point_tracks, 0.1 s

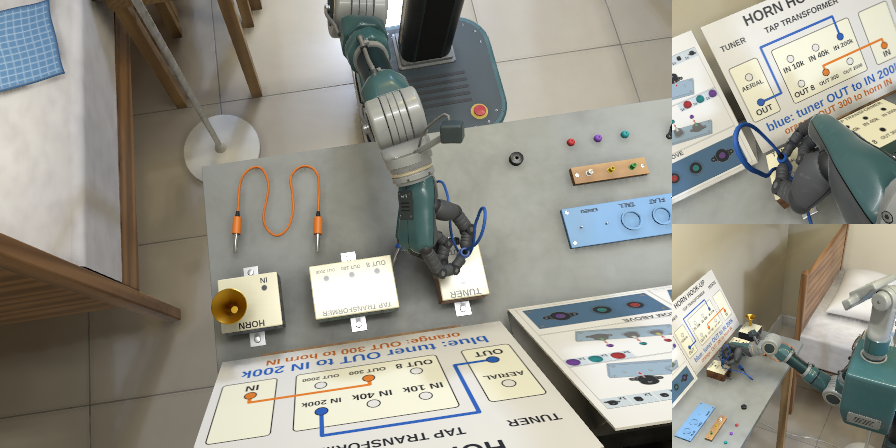R 186 48 775, 75 51 42, -46 86 -23, 3, tips 17 33 107, 18 58 109, 7 44 65, -10 42 58, -22 41 52. Camera 835, -3 -28 -96
0: (406.8, 212.6, 0.725)
1: (468.3, 249.6, 0.778)
2: (462.0, 263.4, 0.773)
3: (0.017, 0.033, 0.107)
4: (0.018, 0.058, 0.109)
5: (0.007, 0.044, 0.065)
6: (-0.010, 0.042, 0.058)
7: (-0.022, 0.041, 0.052)

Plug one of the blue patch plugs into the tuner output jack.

0: (411.7, 214.5, 0.720)
1: (465.7, 250.5, 0.785)
2: (460.2, 262.7, 0.781)
3: (0.018, 0.043, 0.101)
4: (0.020, 0.047, 0.103)
5: (0.007, 0.044, 0.063)
6: (-0.010, 0.043, 0.057)
7: (-0.022, 0.042, 0.052)
